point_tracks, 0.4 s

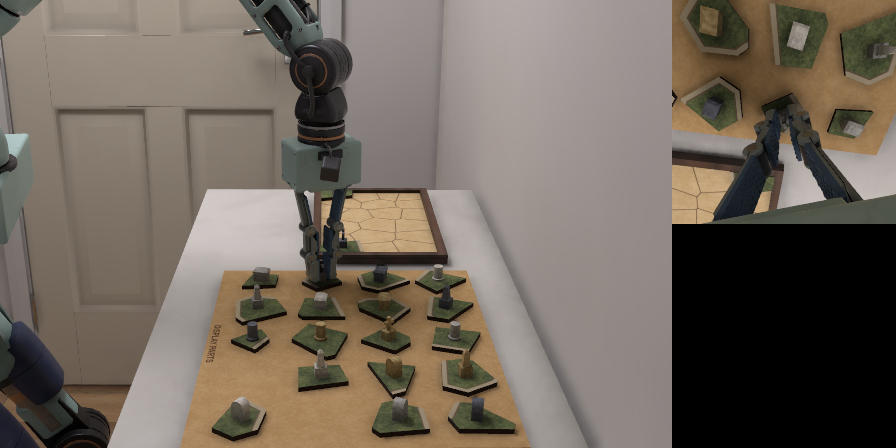R -21 57 1283, -1 93 36, -91 14 -39, 12. Base. Camera 553, 1 -93 -36
0: (320.3, 182.4, 1.240)
1: (330.7, 261.5, 1.290)
2: (309.6, 265.2, 1.277)
base: (0.000, 0.000, 0.000)

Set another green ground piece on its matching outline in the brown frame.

0: (320.3, 178.0, 1.239)
1: (329.4, 257.5, 1.288)
2: (310.9, 260.8, 1.276)
